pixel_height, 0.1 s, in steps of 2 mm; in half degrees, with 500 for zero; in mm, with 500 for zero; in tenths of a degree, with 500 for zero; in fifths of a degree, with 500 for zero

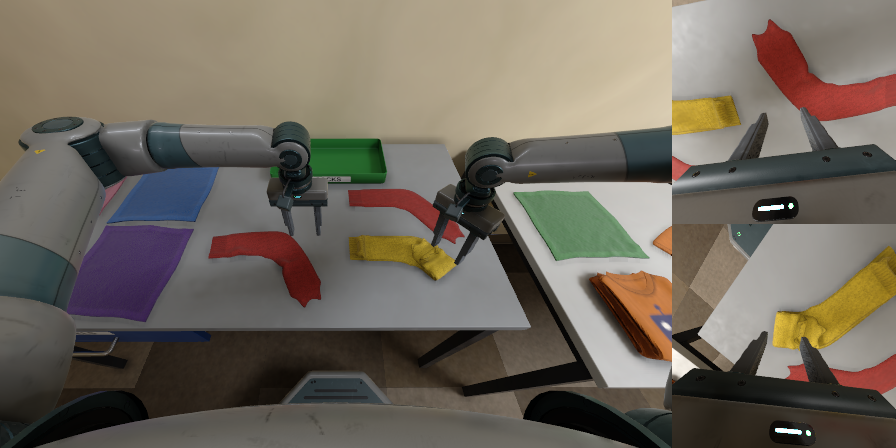R 286 533 333, 6 100 -8, -58 10 81, 60. L -83 527 393, 0 100 0, -100 0 0, 61. Base. Head 0 52. Camera 1419, 0 79 62, 100 0 0

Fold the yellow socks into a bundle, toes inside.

R454255443509500507500 L304229446500500500500 B500500500
